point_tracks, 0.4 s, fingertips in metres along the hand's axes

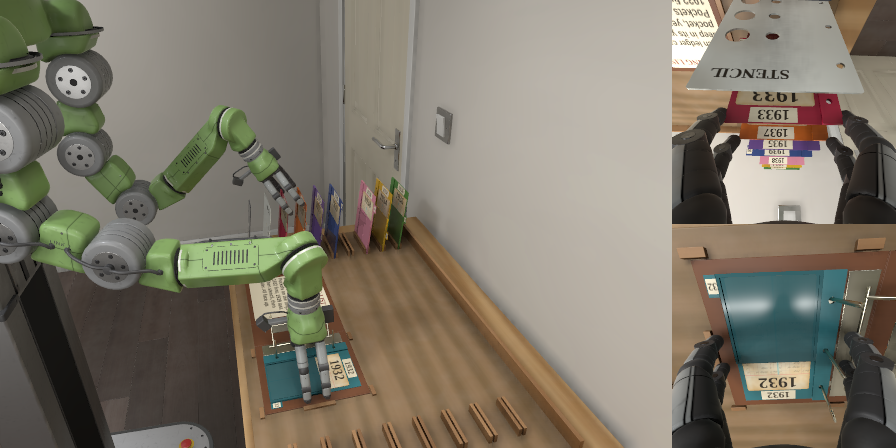R -52 280 959, 4 88 47, -23 -45 86, 126, tips 18 -76 146, 18 75 146, -18 75 146, -18 -75 146. L -123 -75 1300, 55 67 50, -25 -44 86, 121, tips 18 68 147, 18 -69 146, -18 -62 149, -18 61 149. Base. Camera 719, -1 -89 -46
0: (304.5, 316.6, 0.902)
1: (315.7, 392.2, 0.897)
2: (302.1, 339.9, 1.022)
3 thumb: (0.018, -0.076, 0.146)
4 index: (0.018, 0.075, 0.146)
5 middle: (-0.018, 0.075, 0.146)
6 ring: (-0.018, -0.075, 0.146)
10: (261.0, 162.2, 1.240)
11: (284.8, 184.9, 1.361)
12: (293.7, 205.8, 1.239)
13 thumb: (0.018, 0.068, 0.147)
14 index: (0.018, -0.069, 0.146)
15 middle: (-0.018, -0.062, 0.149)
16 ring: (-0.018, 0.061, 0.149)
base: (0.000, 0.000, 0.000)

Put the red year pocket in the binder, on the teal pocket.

0: (303.6, 301.8, 0.887)
1: (315.0, 378.7, 0.881)
2: (301.3, 327.3, 1.007)
3 thumb: (0.018, -0.075, 0.146)
10: (256.6, 159.5, 1.233)
11: (281.3, 183.6, 1.348)
12: (288.9, 202.1, 1.239)
13 thumb: (0.018, 0.064, 0.148)
14 index: (0.018, -0.061, 0.148)
